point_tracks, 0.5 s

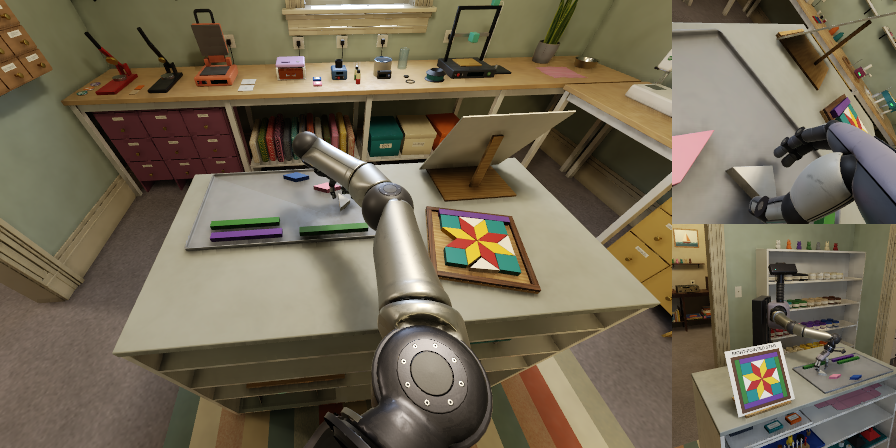R 23 -88 785, 0 68 73, 100 -7 6, 42, tips 13 12 105, 20 66 105, 6 66 105, -9 34 55. Base. Head -50 47. Camera 556, 0 -68 -73
0: (343.5, 159.8, 0.697)
1: (332.4, 194.5, 0.783)
2: (352.8, 193.2, 0.787)
3: (0.013, 0.012, 0.105)
4: (0.020, 0.066, 0.105)
5: (0.006, 0.066, 0.105)
6: (-0.009, 0.034, 0.055)
base: (0.000, 0.000, 0.000)
head: (-0.874, 0.820)

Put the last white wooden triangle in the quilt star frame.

0: (343.4, 165.8, 0.711)
1: (334.8, 199.1, 0.797)
2: (350.3, 198.1, 0.800)
3: (0.013, 0.018, 0.105)
4: (0.020, 0.060, 0.105)
5: (0.006, 0.059, 0.105)
